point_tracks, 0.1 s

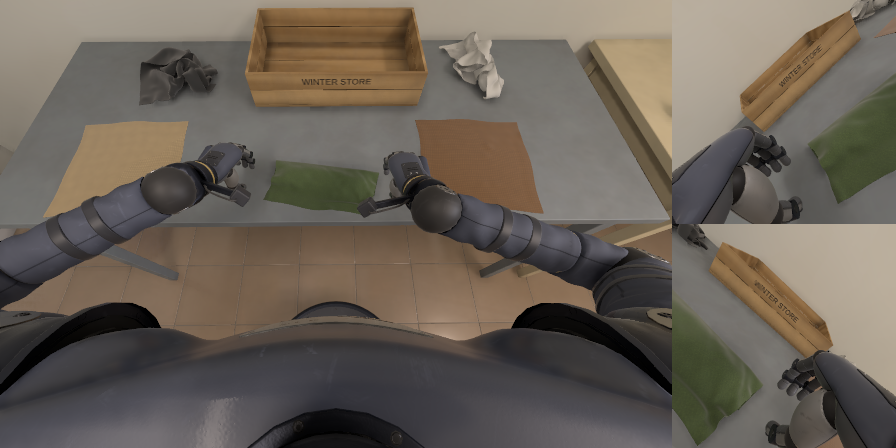R 128 -97 610, 1 14 99, -10 -99 14, 40, tips 15 20 124, 21 74 125, 4 74 125, -13 75 121, -28 77 109. L -213 -115 618, 5 18 98, -21 96 -17, 39, tips 15 -20 124, 21 -74 126, 4 -74 126, -13 -75 122, -27 -76 110. Base. Head 0 66. Camera 597, 0 -41 -91
0: (403.2, 162.3, 0.492)
1: (391.9, 193.8, 0.606)
2: (388.6, 169.0, 0.615)
3: (0.015, 0.020, 0.124)
4: (0.021, 0.074, 0.125)
5: (0.004, 0.074, 0.125)
6: (-0.013, 0.075, 0.121)
7: (-0.028, 0.077, 0.109)
10: (219.9, 151.4, 0.500)
11: (241.1, 186.1, 0.613)
12: (247.8, 162.6, 0.623)
13: (0.015, -0.020, 0.124)
14: (0.021, -0.074, 0.126)
15: (0.004, -0.074, 0.126)
16: (-0.013, -0.075, 0.122)
17: (-0.027, -0.076, 0.110)
base: (0.000, 0.000, 0.000)
head: (0.001, 1.150)

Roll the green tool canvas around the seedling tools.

0: (403.9, 157.8, 0.490)
1: (392.2, 191.9, 0.603)
2: (388.6, 167.2, 0.613)
3: (0.015, 0.019, 0.124)
4: (0.021, 0.075, 0.125)
5: (0.004, 0.075, 0.125)
10: (219.7, 147.1, 0.498)
11: (240.4, 184.1, 0.609)
12: (247.6, 160.8, 0.621)
14: (0.021, -0.074, 0.125)
17: (-0.027, -0.076, 0.109)
